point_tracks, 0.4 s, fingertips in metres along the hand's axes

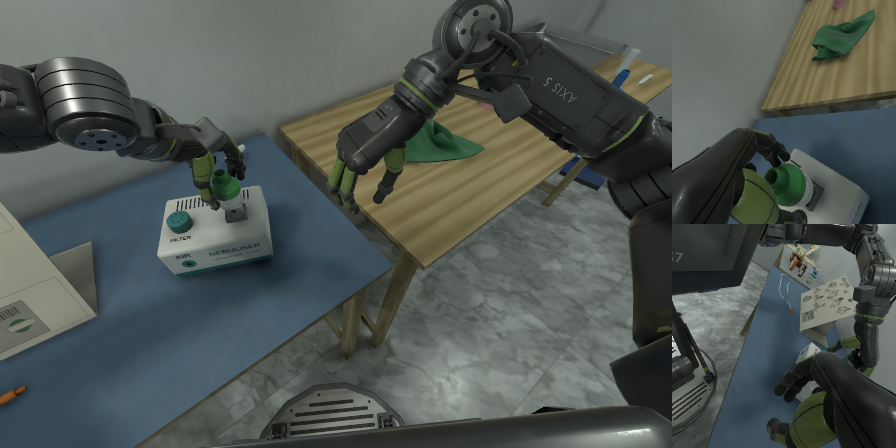R 43 -36 404, -2 65 76, -94 25 -24, 26, tips 15 26 124, 23 67 125, 6 67 125, -10 40 66, -21 39 60. L -189 -63 471, 0 63 78, -24 76 -61, 59, tips 15 -10 125, 24 -84 126, 6 -84 126, -10 -40 66, -22 -39 59. Base. Camera 492, 0 -62 -78
0: (375.0, 122.1, 0.313)
1: (378.8, 194.8, 0.410)
2: (350.1, 202.0, 0.399)
3 thumb: (0.015, 0.026, 0.124)
4 index: (0.023, 0.067, 0.125)
5 middle: (0.006, 0.067, 0.125)
6 ring: (-0.010, 0.040, 0.066)
7 little: (-0.021, 0.039, 0.060)
10: (196.8, 121.8, 0.378)
11: (212.5, 202.5, 0.447)
12: (234.8, 171.0, 0.495)
13 thumb: (0.015, -0.010, 0.125)
14 index: (0.024, -0.084, 0.126)
15 middle: (0.006, -0.084, 0.126)
16 ring: (-0.010, -0.040, 0.066)
17 little: (-0.022, -0.039, 0.059)
base: (0.000, 0.000, 0.000)

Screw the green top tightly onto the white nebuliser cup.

0: (375.0, 122.1, 0.314)
1: (378.9, 194.8, 0.410)
2: (350.1, 202.0, 0.399)
4 index: (0.024, 0.068, 0.125)
5 middle: (0.006, 0.068, 0.125)
10: (196.4, 121.0, 0.378)
11: (232.5, 199.2, 0.451)
12: (215.8, 172.5, 0.492)
17 little: (-0.021, -0.039, 0.059)
